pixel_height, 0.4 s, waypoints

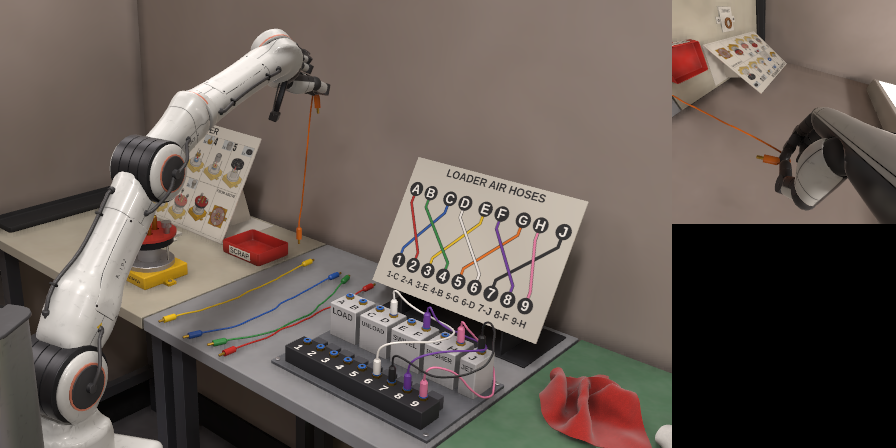R -29 429 1927, 69 40 61, -66 1 75, 0, tips 22 57 154, 27 72 157, 9 63 95, -14 59 85, -31 57 77. Base. Camera 890, 1 36 93, 100 -2 0

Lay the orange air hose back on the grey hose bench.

R305131371488498514500t505517491i503483489m500500498r500500499l501501499 B500500501
